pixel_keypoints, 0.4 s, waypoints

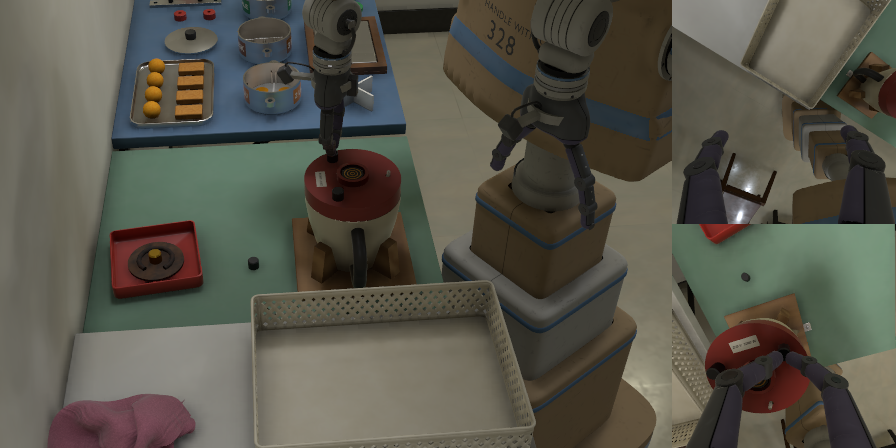R -6 -131 1526, 0 76 65, 25 -63 74, 2, tips 0 -9 146, 0 10 147. L 257 -44 1162, 0 76 65, -63 -51 59, 126, tips 0 75 146, 0 -74 147. Base. Camera 1103, 0 -76 -65

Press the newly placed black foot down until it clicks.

R495294504495392505497383503t500506497i500490496 L717326500 B500500500
